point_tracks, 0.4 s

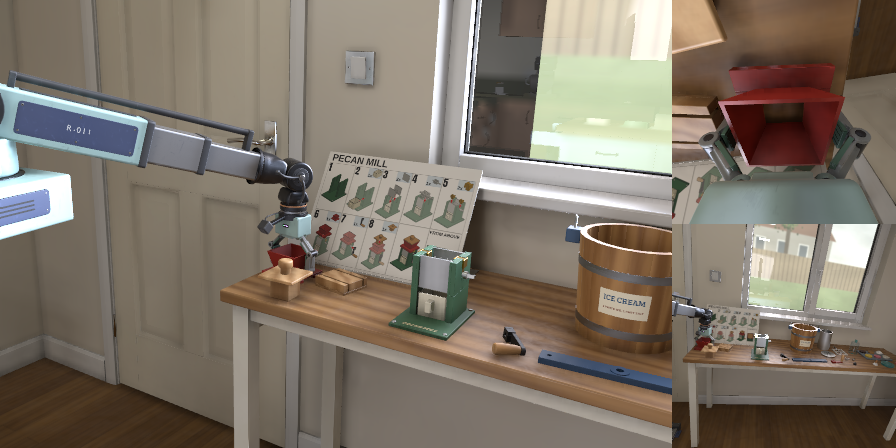R -105 105 1572, -4 96 26, -79 -19 58, 96. Base. Camera 540, 3 -96 -26
0: (292.2, 218.5, 1.540)
1: (309.8, 272.3, 1.538)
2: (273.5, 261.3, 1.606)
base: (0.000, 0.000, 0.000)

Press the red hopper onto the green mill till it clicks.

0: (292.2, 218.4, 1.540)
1: (305.5, 270.9, 1.546)
2: (277.6, 262.4, 1.598)
